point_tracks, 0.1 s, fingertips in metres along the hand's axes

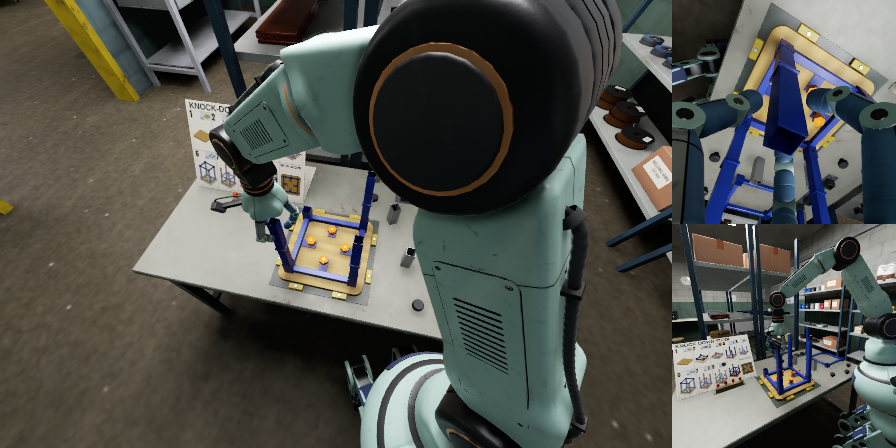R -149 9 607, 0 55 83, 22 -81 54, 41, tips 0 -28 146, 25 14 146, -25 15 146. Base. Camera 783, 0 -55 -84
0: (261.9, 194.5, 0.507)
1: (269.1, 237.1, 0.590)
2: (278.0, 216.5, 0.623)
3 thumb: (0.000, -0.028, 0.146)
4 index: (0.025, 0.014, 0.146)
5 middle: (-0.025, 0.015, 0.146)
base: (0.000, 0.000, 0.000)

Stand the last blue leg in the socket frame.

0: (262.6, 176.6, 0.471)
1: (270.2, 225.0, 0.554)
2: (279.8, 203.5, 0.588)
4 index: (0.026, 0.015, 0.146)
5 middle: (-0.026, 0.014, 0.146)
